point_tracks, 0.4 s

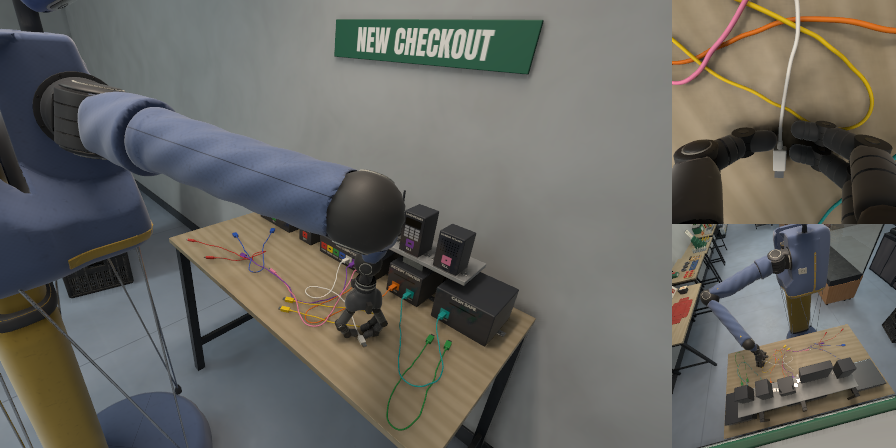R 73 340 1090, -6 89 45, 96 -8 28, 15, tips 0 -20 158, 15 17 159, -15 17 159. Base. Camera 787, 6 -89 -45
0: (362.3, 302.5, 1.036)
1: (353.3, 334.1, 1.086)
2: (363.9, 332.3, 1.095)
3: (0.000, -0.020, 0.158)
4: (0.015, 0.017, 0.159)
5: (-0.015, 0.017, 0.159)
base: (0.000, 0.000, 0.000)

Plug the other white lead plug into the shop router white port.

0: (362.0, 303.0, 1.035)
1: (354.0, 334.5, 1.085)
2: (362.6, 333.0, 1.093)
3: (0.000, -0.016, 0.159)
4: (0.015, 0.015, 0.160)
5: (-0.015, 0.015, 0.160)
base: (0.000, 0.000, -0.001)
